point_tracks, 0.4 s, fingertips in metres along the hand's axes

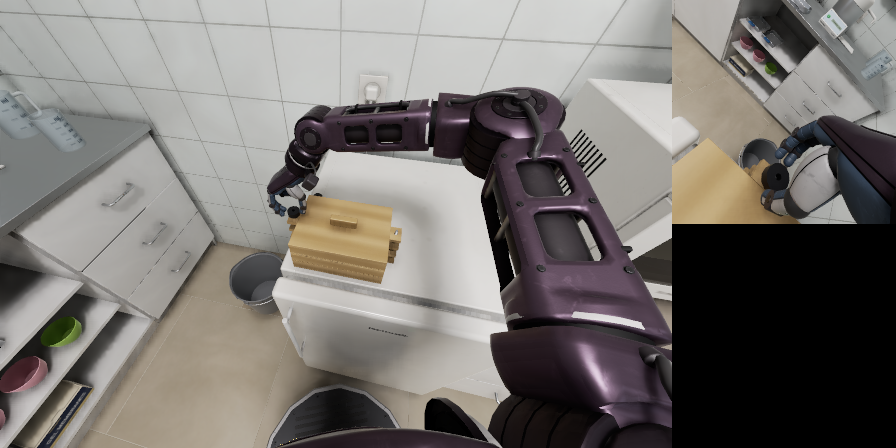R -99 -31 544, 15 65 74, -98 -2 22, 34, tips 12 16 104, 20 63 105, 5 63 105, -8 34 55, -18 33 49. Base. Camera 513, 0 -64 -77
0: (272.4, 164.4, 0.455)
1: (302.3, 209.0, 0.538)
2: (279.8, 209.0, 0.550)
3 thumb: (0.012, 0.016, 0.104)
4 index: (0.020, 0.063, 0.105)
5 middle: (0.005, 0.063, 0.105)
6 ring: (-0.008, 0.034, 0.055)
7 little: (-0.018, 0.033, 0.049)
base: (0.000, 0.000, 0.000)

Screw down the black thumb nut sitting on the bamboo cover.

0: (274.0, 171.4, 0.446)
1: (298.8, 204.4, 0.552)
2: (283.4, 216.7, 0.537)
3 thumb: (0.012, 0.020, 0.104)
4 index: (0.020, 0.058, 0.105)
5 middle: (0.005, 0.058, 0.105)
6 ring: (-0.008, 0.033, 0.056)
7 little: (-0.018, 0.033, 0.050)
